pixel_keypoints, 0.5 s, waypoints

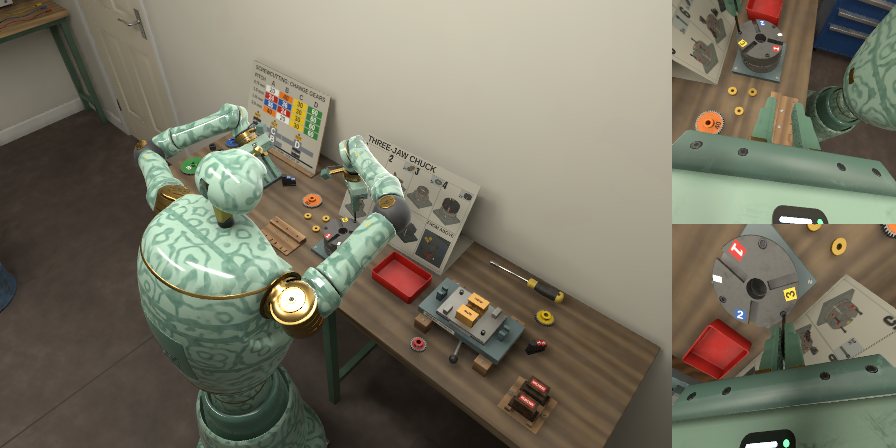R 59 -55 1550, 3 71 71, -24 -68 69, 5. L -199 -146 1544, 54 83 13, -69 52 -49, 22. Base. Camera 1212, -3 -71 -71

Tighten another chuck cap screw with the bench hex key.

R518429503516476506520472499 L413378500 B500500500
